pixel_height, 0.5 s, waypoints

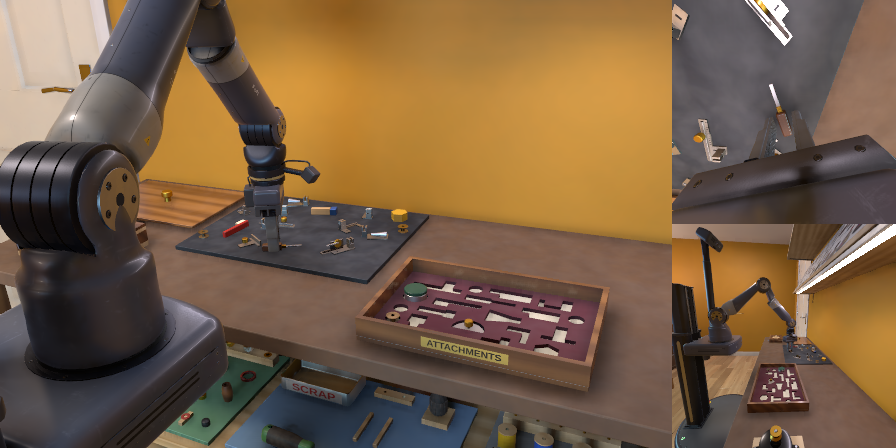R -145 488 1118, 0 100 0, 3 0 -100, 25. Base. Camera 515, -2 38 92, 100 6 0

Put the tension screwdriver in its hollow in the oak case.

R273240028500499500483
